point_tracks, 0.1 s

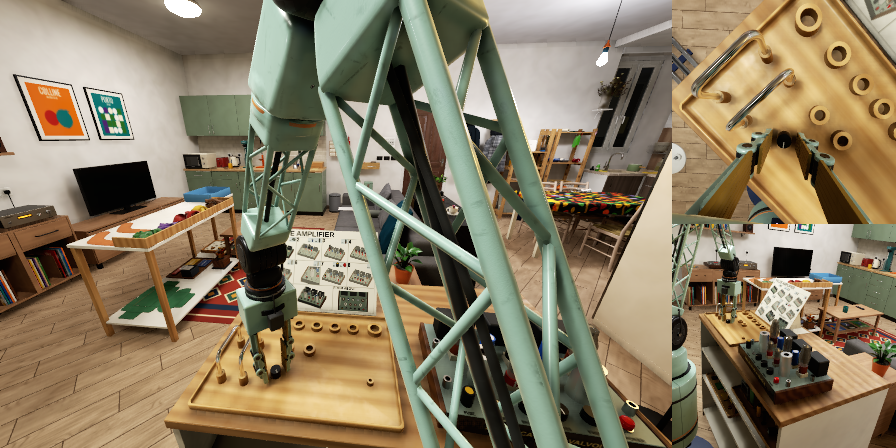R -161 375 631, 0 94 34, 83 -19 53, 46. Base. Head -17 20. Camera 1485, 0 -94 -34
0: (269.8, 329.1, 0.591)
1: (261.7, 371.5, 0.614)
2: (285.7, 358.9, 0.649)
base: (0.000, 0.000, 0.000)
head: (-0.290, 0.350)

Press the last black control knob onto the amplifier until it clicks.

0: (269.8, 330.0, 0.591)
1: (261.6, 372.2, 0.614)
2: (285.6, 359.6, 0.649)
